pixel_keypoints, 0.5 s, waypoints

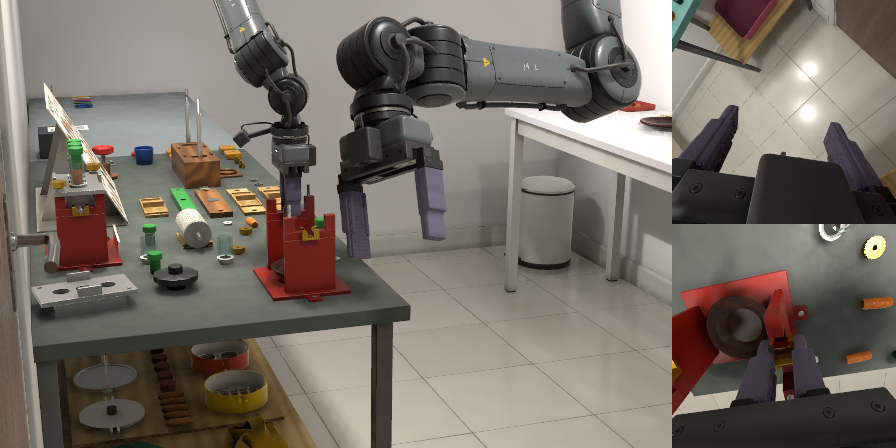R -83 -31 1854, 0 96 26, -28 -25 93, 21. L 63 15 1074, 9 97 -21, -72 21 66, 94. Base. Camera 593, 0 -96 -27

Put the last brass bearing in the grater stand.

R453383501458483498451474504 L546360500
